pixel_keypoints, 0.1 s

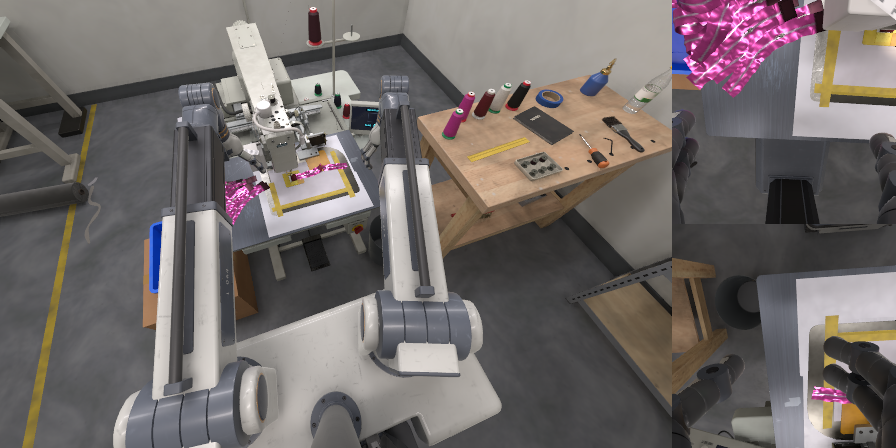R 144 -210 862, 0 51 86, -95 28 -16, 60, tips 0 -39 146, 12 38 146, -12 37 146. L -292 -143 774, 0 51 86, 94 -29 17, 126, tips 0 75 145, 12 -74 147, -12 -74 147. Camera 1612, 0 -51 -86

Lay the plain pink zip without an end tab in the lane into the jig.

done
